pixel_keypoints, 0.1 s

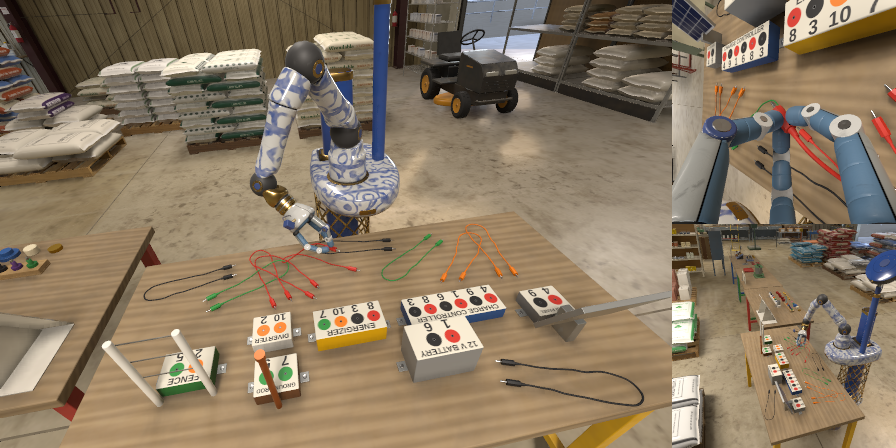R -22 60 856, 72 69 5, -50 47 73, 8, tips 0 -9 144, 12 4 145, -13 4 145. Base. Camera 714, -6 -80 -60

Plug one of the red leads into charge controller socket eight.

R450465462481511458478515453t500501499i489498495m511498495 B500500500
